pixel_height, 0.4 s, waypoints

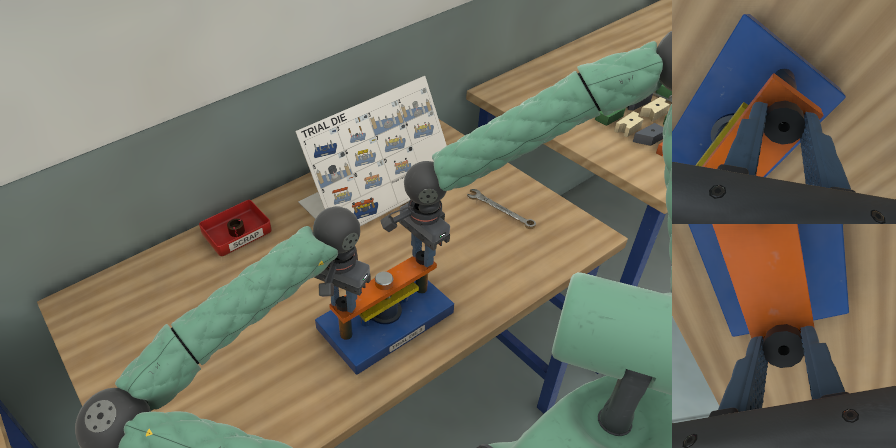R 127 1001 965, 0 100 0, -58 0 82, 29. L -51 1002 841, 0 100 0, -86 0 51, 29. Base. Camera 1147, -4 68 73, 100 7 0

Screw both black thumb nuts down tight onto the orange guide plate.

R422255145501500500515 L342302145500499500515 B500500500
